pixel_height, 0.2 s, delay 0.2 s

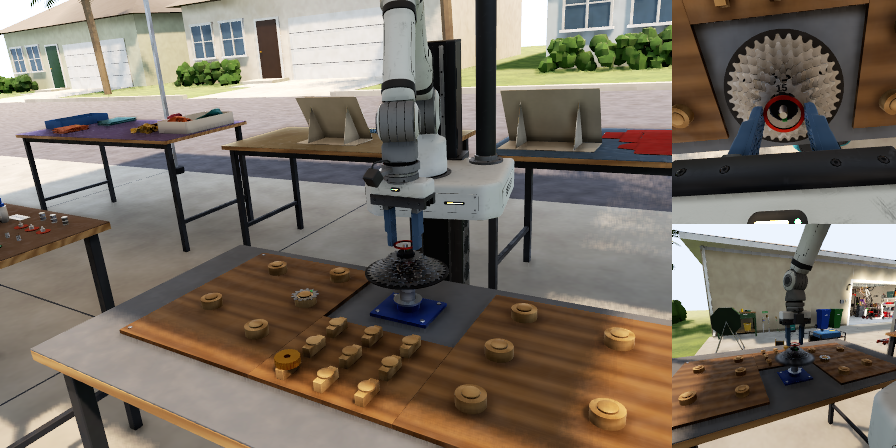R 98 375 985, 0 100 0, -82 0 57, 42. Base. Camera 514, -3 32 95, 100 9 0

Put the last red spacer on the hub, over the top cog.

R404248124500500500491 B500500500
